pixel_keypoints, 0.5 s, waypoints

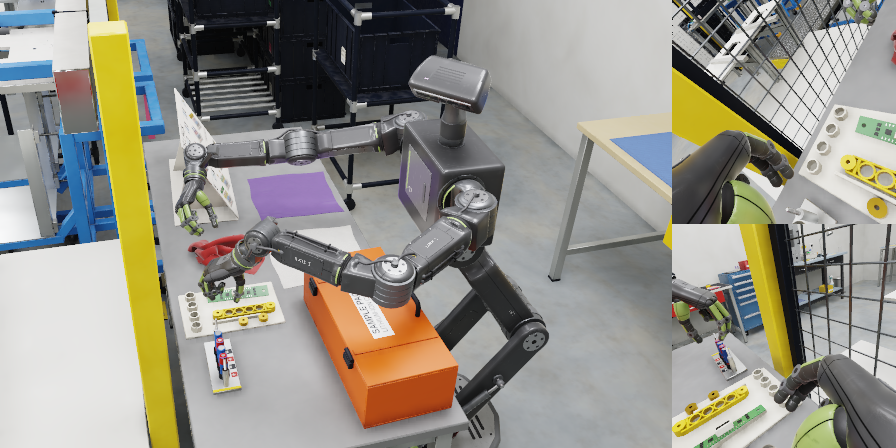R -346 8 1988, 52 85 -6, -61 32 -73, 40, tips 15 19 125, 24 74 125, 7 74 125, -10 40 66, -22 39 59. L -261 168 1748, -3 83 56, 96 17 -20, 41, tips 15 -19 124, 24 -75 125, 6 -75 126, -10 -41 66, -21 -39 60. Base. Camera 1257, 3 -83 -55

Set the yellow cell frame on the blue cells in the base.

R348446500379496502361509499t500500500i500501500m500500500r500501500l500500499 L391533515405601511383586520t500501500i500500500m500500500r500500500l499500500 B500500500
